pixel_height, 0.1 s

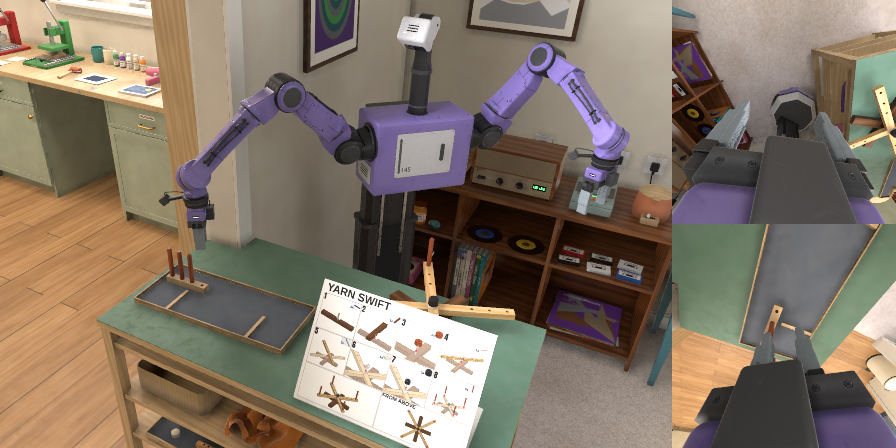R -360 880 1409, 1 100 0, 13 0 -99, 32. L 780 773 1504, 0 100 0, -78 0 -63, 94. Base. Camera 1075, 2 50 87, 100 -3 0

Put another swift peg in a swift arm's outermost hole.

R188239184500504501500 L591204302 B500500500
